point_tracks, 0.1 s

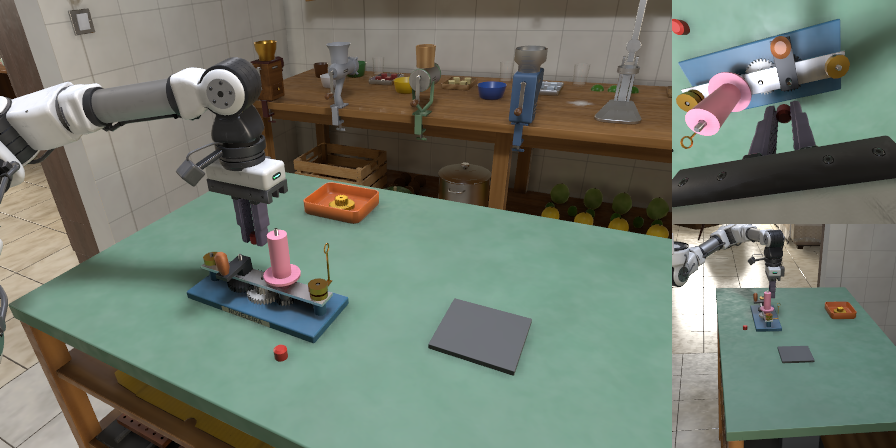R -123 17 743, 6 87 48, -87 -20 46, 17. Base. Camera 458, -6 -88 -47
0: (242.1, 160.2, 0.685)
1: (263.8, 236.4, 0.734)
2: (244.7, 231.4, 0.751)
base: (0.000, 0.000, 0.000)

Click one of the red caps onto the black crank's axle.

0: (224.3, 158.4, 0.667)
1: (242.8, 235.6, 0.720)
2: (232.3, 232.7, 0.729)
